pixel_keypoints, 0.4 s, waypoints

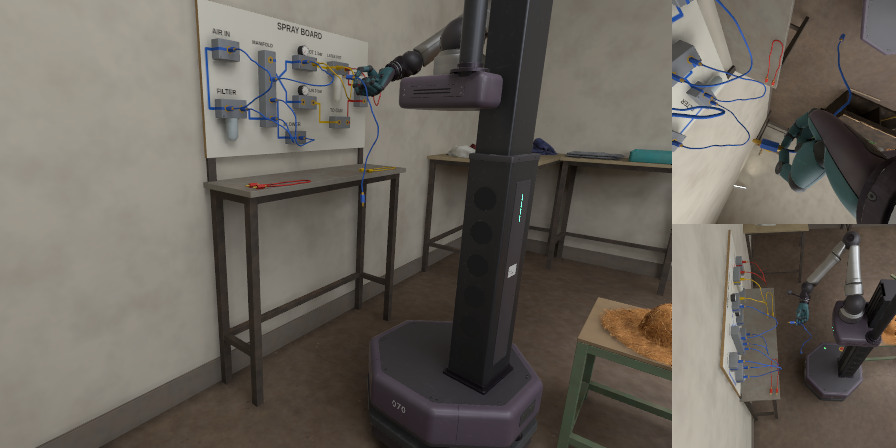R 57 -469 1280, -84 -13 -53, -19 98 5, 0, tips 16 37 106, 19 53 108, 7 45 63, -10 43 56, -22 42 51. Base. Camera 996, 2 -97 -25

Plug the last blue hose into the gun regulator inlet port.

R545298501t501504498i501495497m500500500r500500500l500500500 B544405500
